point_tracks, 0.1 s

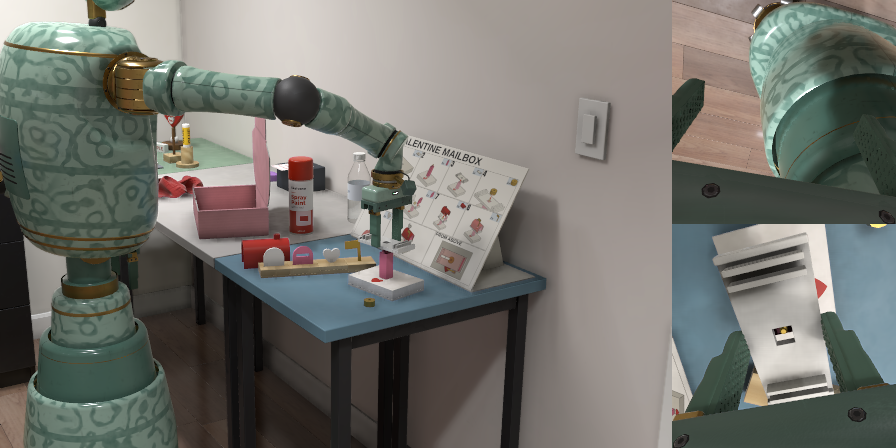R 109 32 1996, 0 96 28, -74 19 -65, 53. L -533 134 2312, -1 96 28, 55 24 -80, 110. Base. Camera 1484, 0 -96 -28
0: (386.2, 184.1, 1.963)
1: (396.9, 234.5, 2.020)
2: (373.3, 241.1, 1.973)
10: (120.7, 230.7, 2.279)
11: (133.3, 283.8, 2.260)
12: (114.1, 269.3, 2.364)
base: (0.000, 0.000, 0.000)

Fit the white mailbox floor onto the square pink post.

0: (386.3, 185.9, 1.964)
1: (395.5, 236.7, 2.018)
2: (375.1, 242.4, 1.977)
